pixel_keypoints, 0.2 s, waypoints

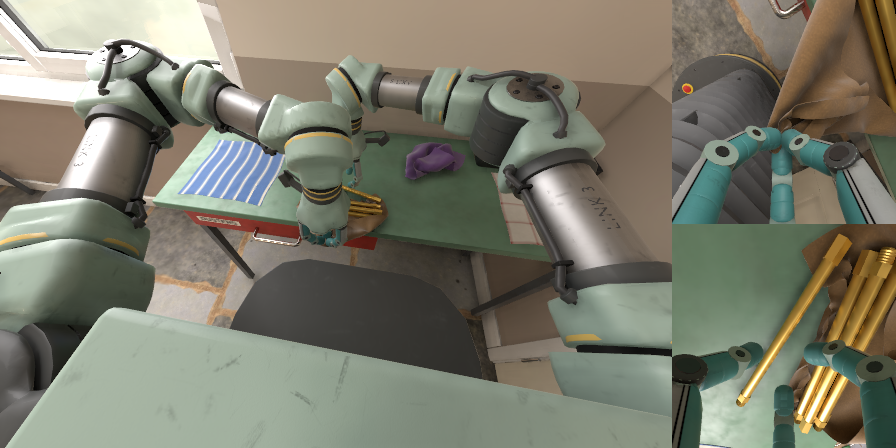R 25 -130 622, -1 56 83, -44 75 -50, 40, tips 0 -28 147, 24 14 146, -24 14 146. L -21 27 469, 0 53 85, 17 -84 52, 1, tips 0 6 148, 9 -6 147, -8 -7 147. Base. Head 10 56. Camera 1243, 0 -56 -83

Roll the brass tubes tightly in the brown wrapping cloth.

R509376507512419509502442503t500501500i500500500m500500500 L487466499492499523486539475t500467476i463522465m536523465 B500500500
